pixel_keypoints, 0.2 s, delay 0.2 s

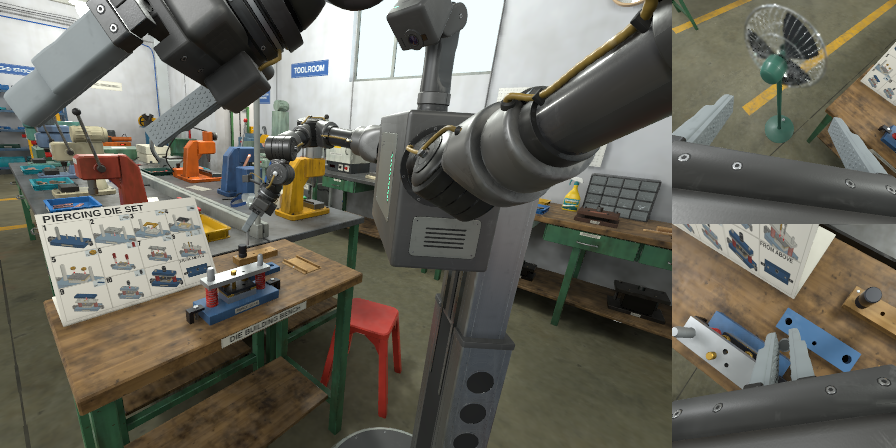R -290 9 1043, -57 79 22, -3 -29 96, 13. L -168 -79 243, -83 53 13, 7 -14 99, 110. Base. Camera 536, 6 -95 -29

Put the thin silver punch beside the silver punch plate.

R429469416406521410407517399 L404198498330362499193313499 B500500500
